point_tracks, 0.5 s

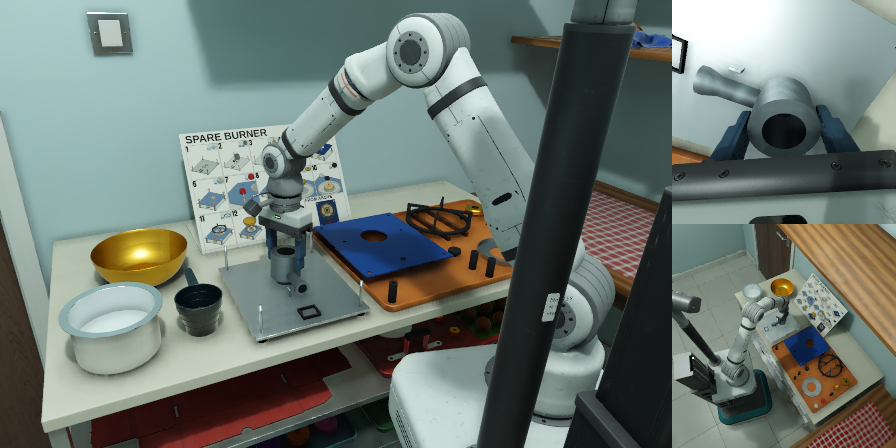R -108 74 1059, -2 91 42, -81 -26 52, 66. Base. Camera 585, 3 -91 -42
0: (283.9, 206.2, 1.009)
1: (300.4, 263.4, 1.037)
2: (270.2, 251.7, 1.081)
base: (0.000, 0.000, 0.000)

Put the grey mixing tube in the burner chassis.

0: (283.6, 212.7, 1.013)
1: (298.7, 269.0, 1.043)
2: (271.5, 258.1, 1.083)
